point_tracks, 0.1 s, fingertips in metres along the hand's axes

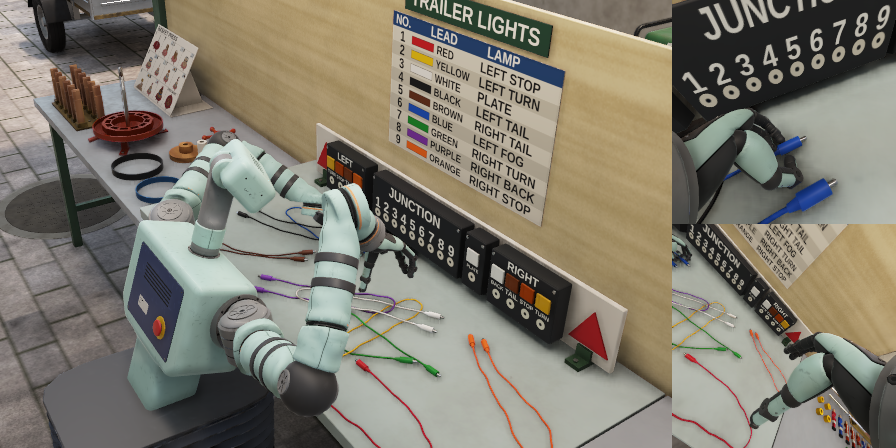R 90 99 1386, 0 87 50, 84 -27 47, 81, tips 13 -10 103, 18 89 104, 3 90 105. L 84 86 2094, 31 95 11, -78 31 -55, 11, tips 14 -22 90, 15 -55 91, 5 -37 61. Base. Camera 1918, 0 -87 -50
0: (386.9, 219.9, 1.326)
1: (361.7, 286.0, 1.362)
2: (406.6, 269.2, 1.410)
3 thumb: (0.013, -0.010, 0.103)
4 index: (0.018, 0.089, 0.104)
5 middle: (0.003, 0.090, 0.105)
10: (352.4, 212.8, 2.081)
11: (361.4, 256.2, 2.086)
12: (370.0, 252.4, 2.103)
13 thumb: (0.014, -0.022, 0.090)
14 index: (0.015, -0.055, 0.091)
15 middle: (0.005, -0.037, 0.061)
base: (0.000, 0.000, 0.000)

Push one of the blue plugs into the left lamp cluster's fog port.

10: (352.4, 212.7, 2.081)
11: (361.7, 256.0, 2.086)
12: (369.7, 252.4, 2.102)
13 thumb: (0.014, -0.022, 0.089)
14 index: (0.015, -0.055, 0.090)
